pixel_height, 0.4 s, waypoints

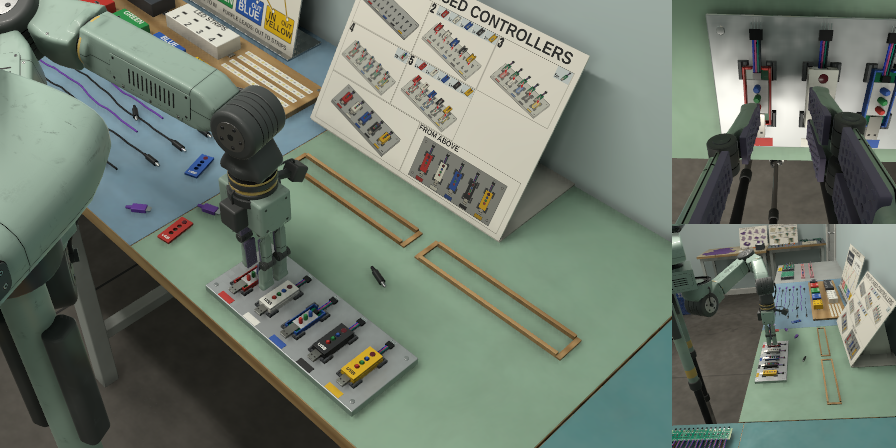R -106 941 901, 0 100 0, 70 0 -71, 36. Base. Camera 1006, 0 69 72, 100 0 0

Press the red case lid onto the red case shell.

R181214051500487501501 B500500500
